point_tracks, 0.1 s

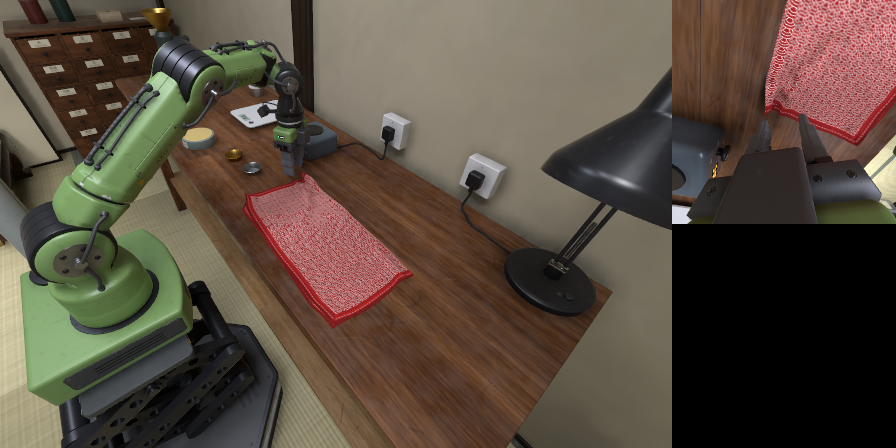R -116 -159 835, -3 73 68, -38 62 -68, 41. Camera 1295, 3 -73 -68
0: (289.5, 123.3, 0.753)
1: (297.9, 159.7, 0.856)
2: (287.3, 170.7, 0.814)

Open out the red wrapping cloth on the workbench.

0: (283.0, 123.4, 0.741)
1: (290.6, 160.1, 0.845)
2: (282.9, 171.9, 0.801)
